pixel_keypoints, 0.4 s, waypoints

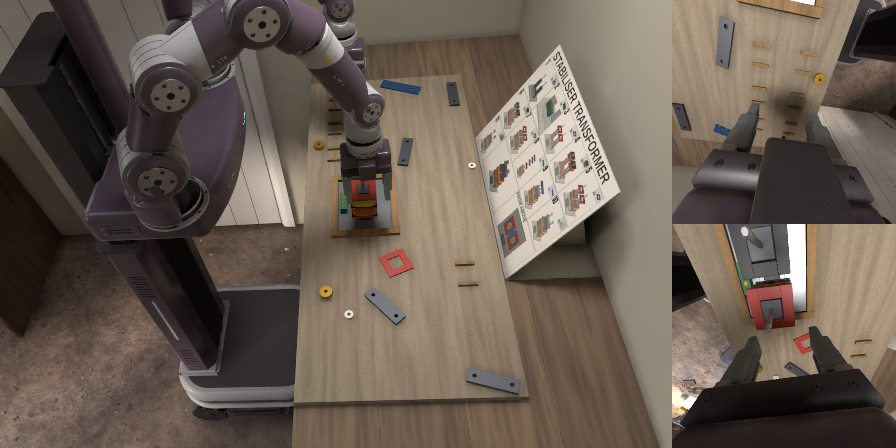R 66 -62 1155, 9 68 73, 99 -10 -2, 68. L 23 -316 1318, 8 62 78, -100 3 8, 68. Base. Camera 1007, -9 -62 -78

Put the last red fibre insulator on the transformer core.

R554450470534520470574500484 L505232500490299500527297500 B500500500
